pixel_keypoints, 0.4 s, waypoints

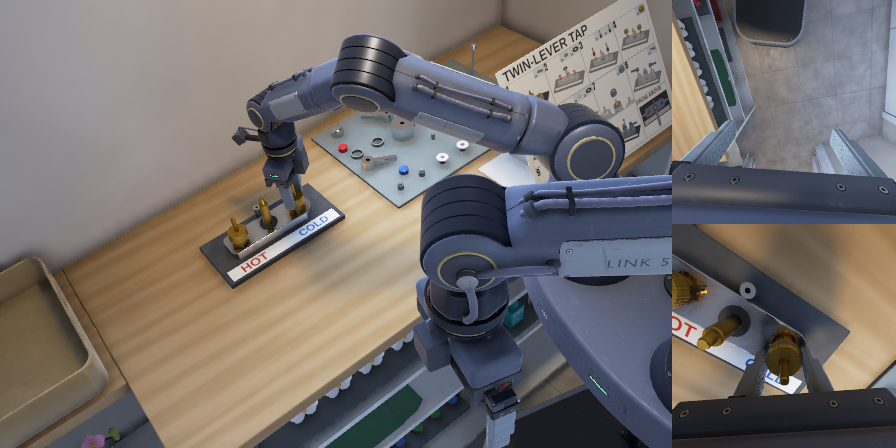R -88 -58 1357, 14 69 71, 28 -72 64, 38. L 130 161 652, 14 69 71, 35 64 -69, 110. Base. Camera 974, -14 -69 -71

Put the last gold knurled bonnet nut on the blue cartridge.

R445390500451475496462439503 L628632500662823500599666500 B500500500
